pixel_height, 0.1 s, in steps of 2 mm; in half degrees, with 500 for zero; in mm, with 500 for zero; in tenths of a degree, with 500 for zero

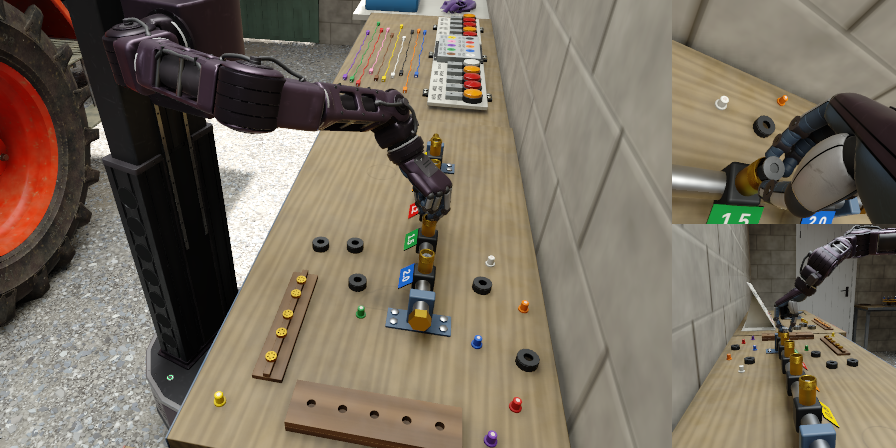R 174 533 753, 2 100 2, 79 0 -61, 12, tips 13 24 104, 21 50 106, 5 46 104, -8 35 49, -18 34 45. Base. Camera 1495, 0 60 80, 100 0 0

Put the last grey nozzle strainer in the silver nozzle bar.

R429212481500500500501t500501500i500502500m500503501r500500500l500500500
